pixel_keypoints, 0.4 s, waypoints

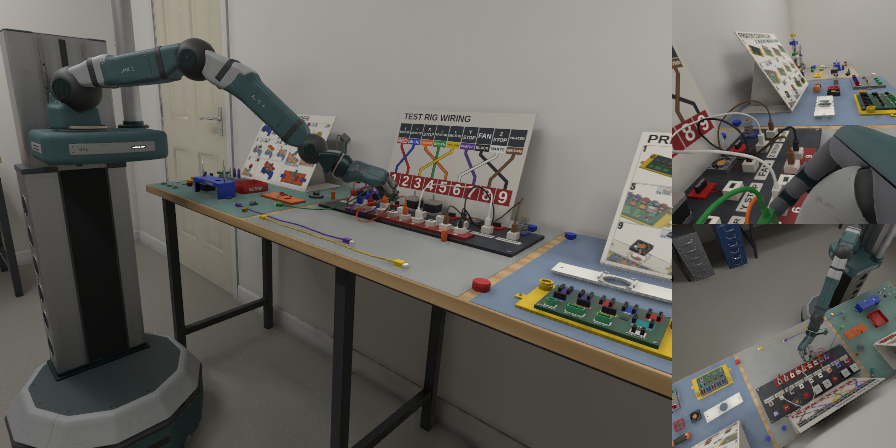R 145 -77 1075, 60 52 60, 63 15 -76, 4, tips 16 33 124, 15 59 126, 7 45 63. Base. Camera 297, 3 -96 -27

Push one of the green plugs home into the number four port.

R530422516553464512557464518t501508498i501491497m500500500 B500500500
